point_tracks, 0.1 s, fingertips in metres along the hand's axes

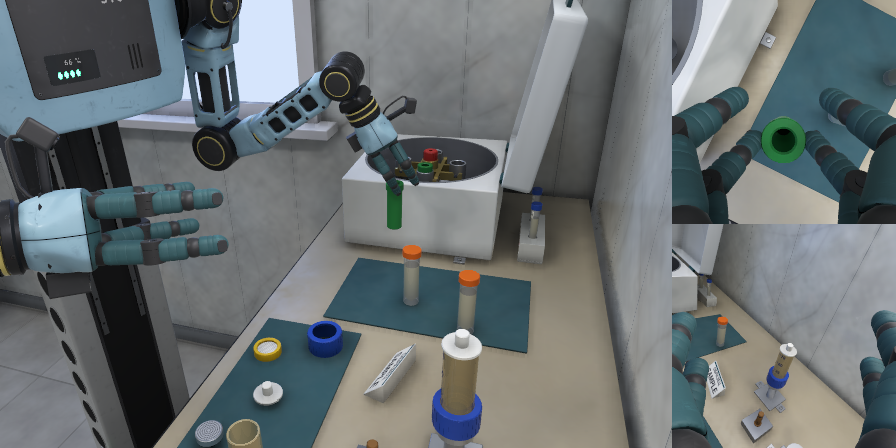R -127 -8 475, 91 -13 39, 41 11 -91, 112, tips 19 -66 131, 19 66 131, -19 66 131, -19 -66 131. L 122 -88 1005, 50 74 44, 12 44 -89, 46, tips 19 31 131, 19 -31 131, -19 -23 135, -19 22 135. Base. Camera 602, -5 -89 -45
0: (42.0, 232.7, 0.427)
1: (182.3, 207.4, 0.534)
2: (207.4, 221.8, 0.415)
3 thumb: (0.019, -0.066, 0.131)
4 index: (0.019, 0.066, 0.131)
5 middle: (-0.019, 0.066, 0.131)
6 ring: (-0.019, -0.066, 0.131)
10: (369.3, 124.0, 0.953)
11: (403.6, 182.9, 0.976)
12: (395.6, 170.3, 1.034)
13 thumb: (0.019, 0.031, 0.131)
14 index: (0.019, -0.031, 0.131)
15 middle: (-0.019, -0.023, 0.135)
16 ring: (-0.019, 0.022, 0.135)
base: (0.000, 0.000, 0.000)

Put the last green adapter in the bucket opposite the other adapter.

0: (41.8, 232.6, 0.427)
1: (182.1, 207.4, 0.534)
2: (207.3, 221.9, 0.415)
10: (383.0, 91.2, 0.965)
11: (417.2, 149.4, 0.991)
12: (407.4, 138.7, 1.049)
15 middle: (-0.019, -0.011, 0.132)
16 ring: (-0.019, 0.010, 0.132)
